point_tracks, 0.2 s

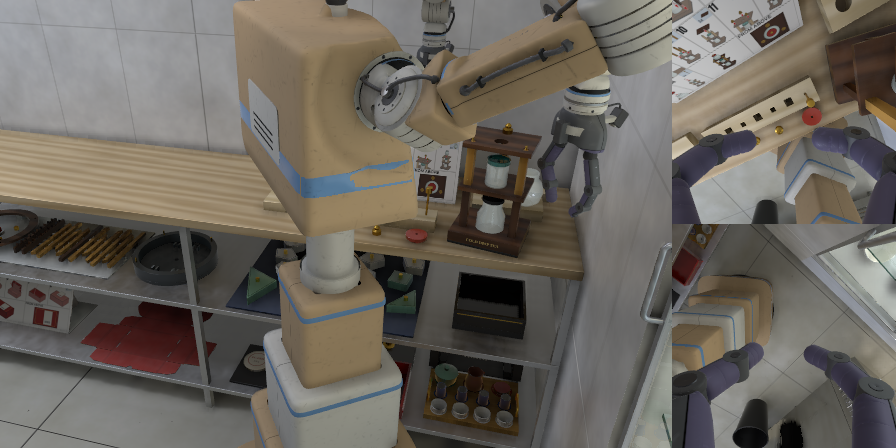R 352 -36 912, 0 87 50, 39 46 -80, 33, tips 0 -25 146, 0 24 147. L 252 -333 1592, 0 87 49, 75 32 -57, 41, tips 0 29 130, 0 -28 131. Base. Camera 838, 0 -87 -49
0: (578.7, 126.1, 0.852)
1: (550.9, 192.7, 0.933)
2: (574.8, 207.3, 0.891)
3: (0.000, -0.025, 0.146)
4: (0.000, 0.024, 0.147)
10: (431.9, 54.4, 1.532)
11: (438.1, 101.7, 1.574)
12: (419.1, 97.1, 1.609)
13: (0.000, 0.029, 0.130)
14: (0.000, -0.028, 0.131)
base: (0.000, 0.000, 0.000)

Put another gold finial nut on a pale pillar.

0: (574.6, 124.1, 0.853)
1: (547.4, 190.9, 0.934)
2: (571.2, 205.4, 0.892)
3: (0.000, -0.026, 0.146)
10: (429.7, 54.0, 1.534)
11: (436.2, 101.2, 1.576)
12: (417.2, 96.8, 1.611)
14: (0.000, -0.029, 0.131)
base: (-0.012, 0.010, 0.083)
